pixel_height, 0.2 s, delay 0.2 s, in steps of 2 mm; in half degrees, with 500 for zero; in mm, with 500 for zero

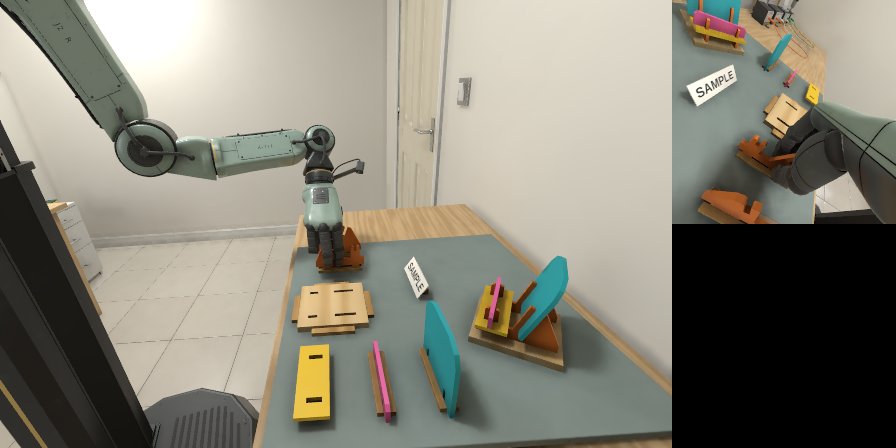R -29 354 616, 0 100 0, 2 0 -100, 4, tips 20 42 149, 31 64 150, 8 66 150, -13 48 80. Camera 1241, -3 41 91, 100 6 0

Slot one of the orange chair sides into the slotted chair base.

R332255445500500500496t502520494i498493497m499491496r500500494
